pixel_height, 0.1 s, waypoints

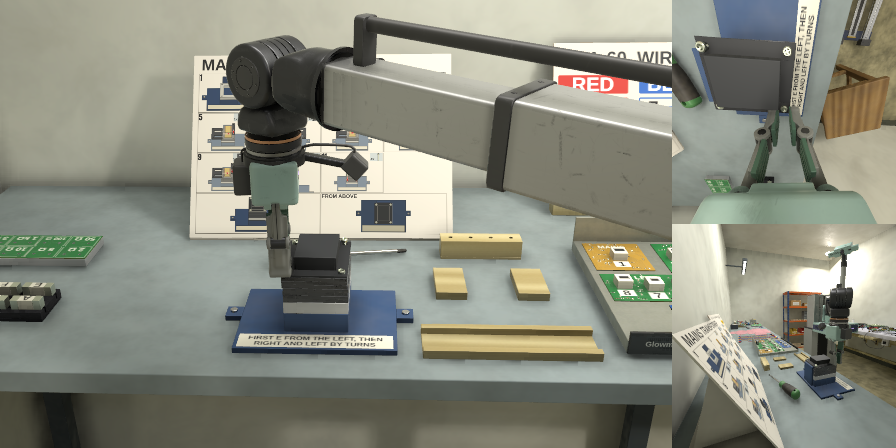R -74 401 782, 0 100 0, 3 0 -100, 13. Base. Camera 505, -1 41 91, 100 2 0

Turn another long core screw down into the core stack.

R282262104500409500499 B500500500
